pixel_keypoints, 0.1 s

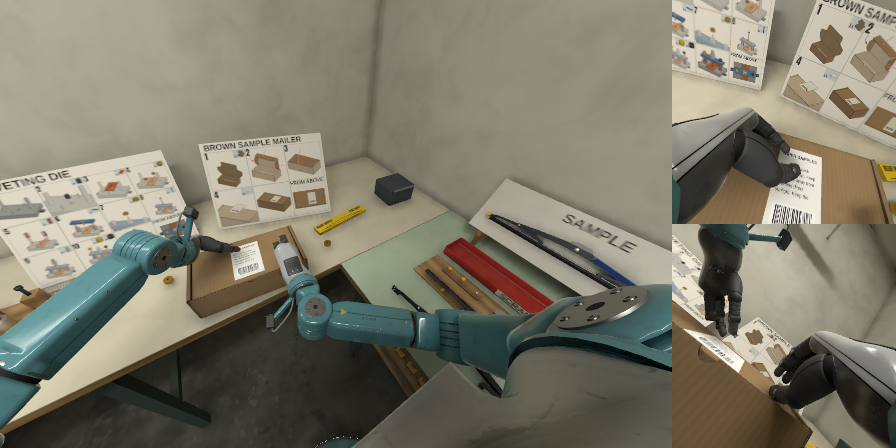R -147 79 608, -33 -3 94, -24 -96 -12, 14, tips 15 33 124, 21 61 126, 4 61 125. L -285 65 613, 64 20 74, 74 8 -66, 11, tips 15 -29 124, 15 -65 125, 7 -43 74. Base. Head -31 42. Camera 570, 0 -74 -67

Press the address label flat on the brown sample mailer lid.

R451557509449559510443530506t499477502i500503500m500503500 L345525499399535494392532503t500504500i500497500m500500500 B500500500
